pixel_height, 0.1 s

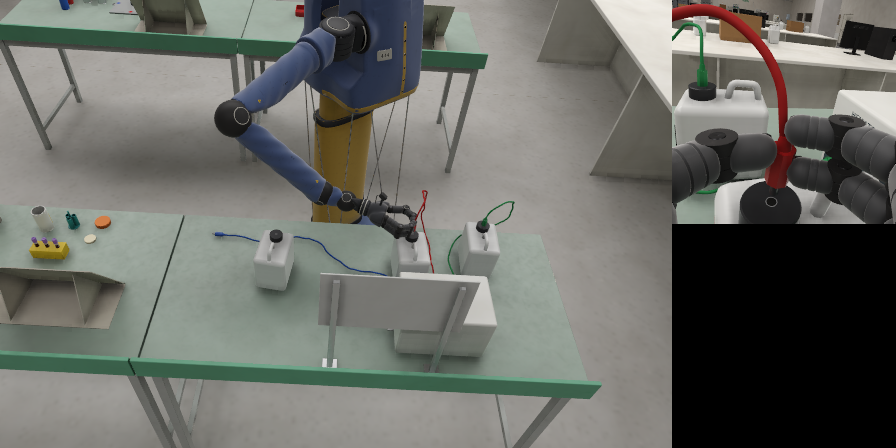R 353 1344 1282, 94 11 -31, -31 -8 -95, 5, tips 0 -16 159, 15 10 160, -15 13 160. Base. Camera 1577, 4 73 69, 100 -5 0

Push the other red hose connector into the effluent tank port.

R414225231498500502495t500515491i500488493m500487493
